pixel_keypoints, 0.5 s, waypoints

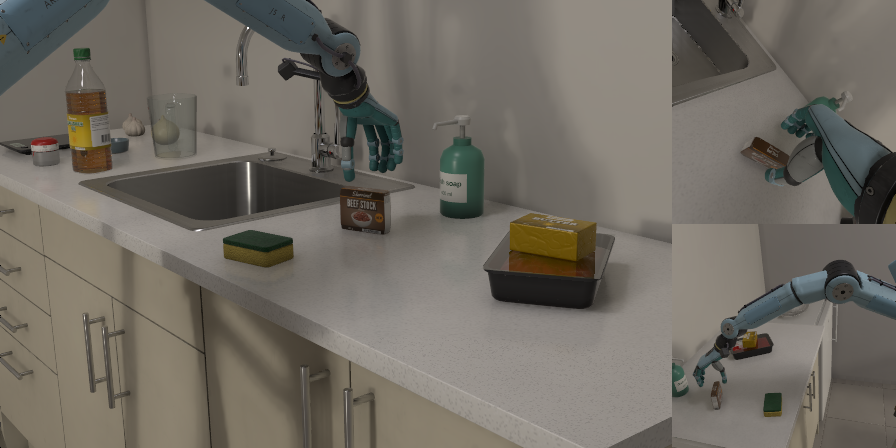R 46 -93 1554, 3 97 26, 55 -23 80, 69, tips 15 5 124, 21 89 125, 4 89 125, -13 89 121, -28 87 109. Camera 1326, -3 -97 -26

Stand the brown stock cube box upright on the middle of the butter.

R525346507515459511538445502t500509500i500491500m500490500r500490500l500490500
